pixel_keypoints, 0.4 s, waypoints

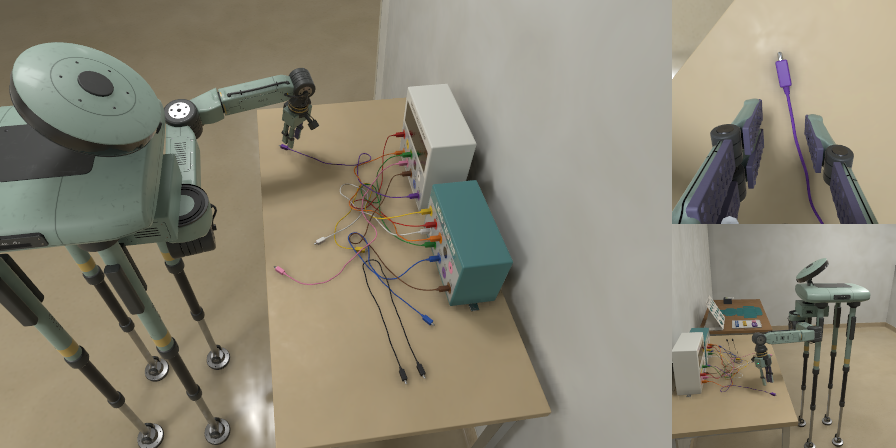R -146 -294 1674, -18 51 84, 65 -58 49, 34. Base. Camera 1175, 0 -64 -77

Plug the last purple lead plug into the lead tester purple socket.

R455332518446376515455362517 B500500500
